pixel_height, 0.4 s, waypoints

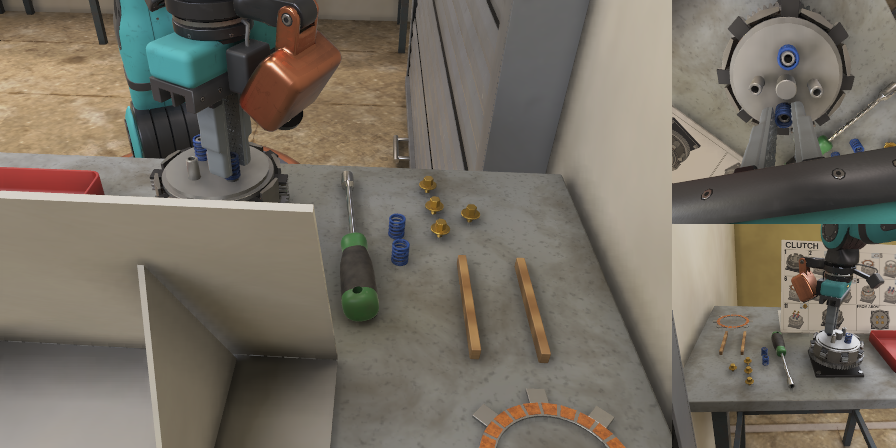R -98 291 482, 0 100 0, 54 0 84, 16. Camera 391, 0 61 79, 100 0 0

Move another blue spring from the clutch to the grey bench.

R238118137500500500484
